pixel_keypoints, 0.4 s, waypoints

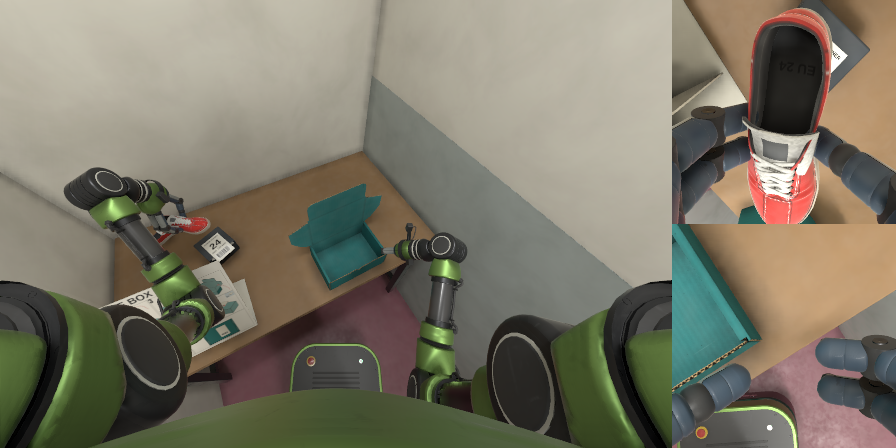R 228 97 828, 2 14 99, 100 -2 -1, 35, tips 0 -27 129, 12 25 131, -12 25 131. L -490 -7 718, 9 56 82, 8 -83 56, 28, tips 0 21 144, 12 -23 146, -12 -25 146. Base. Head 0 57. Camera 892, 0 -54 -84

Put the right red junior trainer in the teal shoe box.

R572537500553539500571538500t500499500i500500500m500500500 L370476449393505451388519462t500475489i500523491m500523492 B500500500
